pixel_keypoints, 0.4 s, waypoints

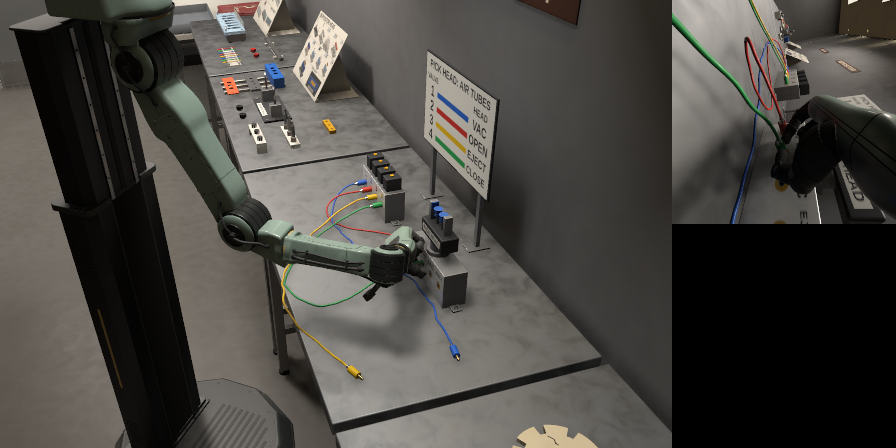R 209 96 1588, 65 36 67, -28 -70 66, 3, tips 24 39 129, 27 69 131, 8 54 76, -14 51 67. Base. Camera 1862, -4 -85 -53

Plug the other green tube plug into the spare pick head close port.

R552527496583560494578545498t500493501i499509500m500500504r500499503 B500500500
